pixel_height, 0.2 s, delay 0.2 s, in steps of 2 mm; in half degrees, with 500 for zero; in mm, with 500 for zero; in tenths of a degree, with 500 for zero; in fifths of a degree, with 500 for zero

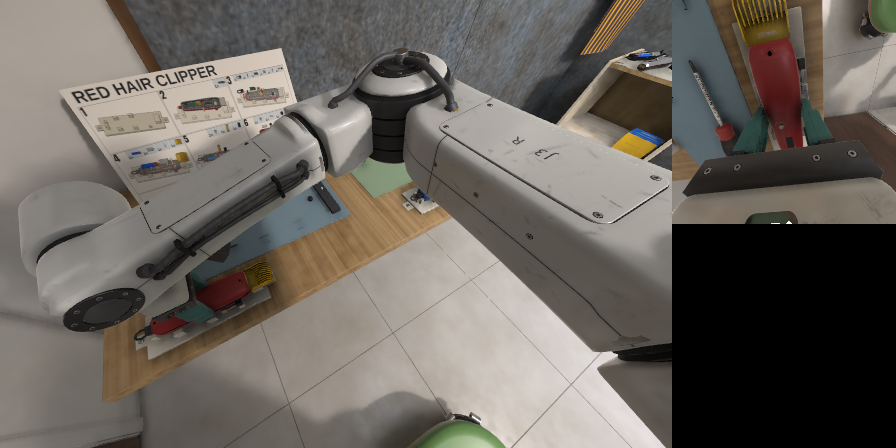R -243 406 124, 0 100 0, 49 0 -87, 47. Base. Head -28 54. Camera 1304, 0 81 58, 100 0 0

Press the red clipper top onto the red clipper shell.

R200300446500500500491 B500500500
